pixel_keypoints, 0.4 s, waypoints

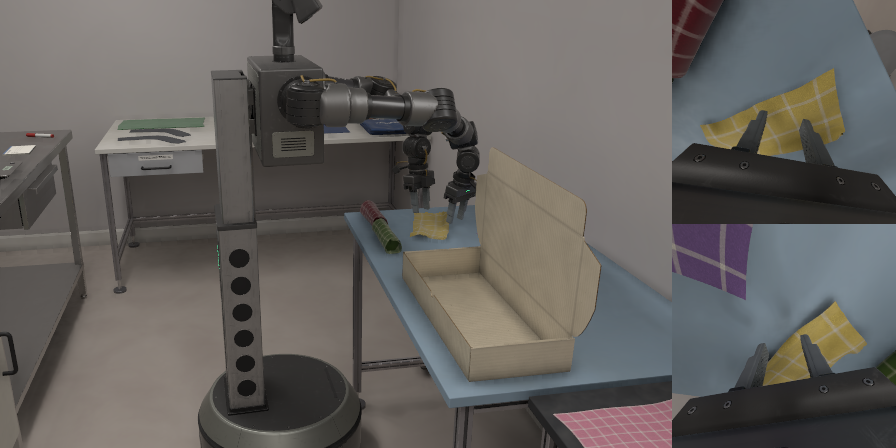R 390 -22 2197, -11 88 46, -74 23 -63, 46. L 292 -56 2299, 10 97 24, 73 -23 64, 46. Base. Camera 776, -1 -94 -34

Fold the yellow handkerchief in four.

R623439515617483518609493509 L578430490586476496577486487 B500500500
